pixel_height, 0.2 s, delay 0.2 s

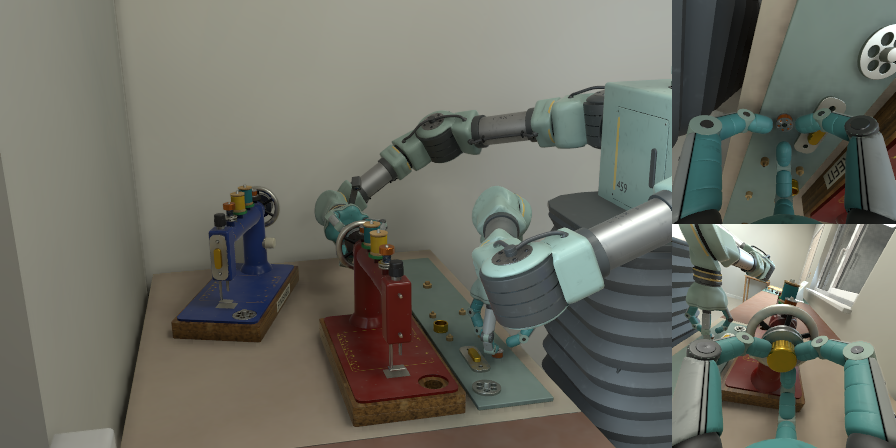R 25 433 1333, 17 -1 -99, -96 24 -17, 26, tips 0 -23 132, 15 12 132, -14 14 132. L 258 575 1161, 0 100 0, -48 0 -88, 29, tips 0 22 133, 19 -11 133, -19 -11 133. Base. Camera 600, -1 29 96, 100 3 0

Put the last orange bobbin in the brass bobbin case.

R357241167501500498485t501514492i479495485m510475484 L496351016500500500501t500501499i500500500m500500500 B500500500
